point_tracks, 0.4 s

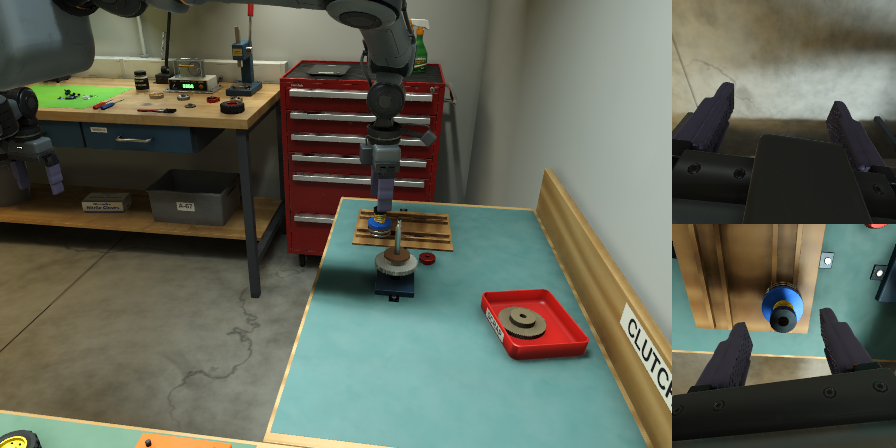R 94 -55 1041, -1 89 46, 11 46 -88, 67. L -736 -95 1245, -1 89 46, 95 14 -27, 94. Base. Camera 522, 0 -89 -46
0: (383.0, 141.1, 0.986)
1: (376.1, 188.3, 1.079)
2: (383.9, 205.5, 1.002)
10: (26.3, 138.3, 1.190)
11: (58.1, 187.6, 1.230)
12: (21.7, 182.1, 1.260)
base: (0.000, 0.000, 0.000)

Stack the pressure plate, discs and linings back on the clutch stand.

0: (383.2, 142.9, 0.988)
1: (376.4, 189.9, 1.082)
2: (384.2, 207.2, 1.005)
10: (26.3, 138.2, 1.190)
11: (58.1, 187.6, 1.230)
12: (21.6, 182.0, 1.260)
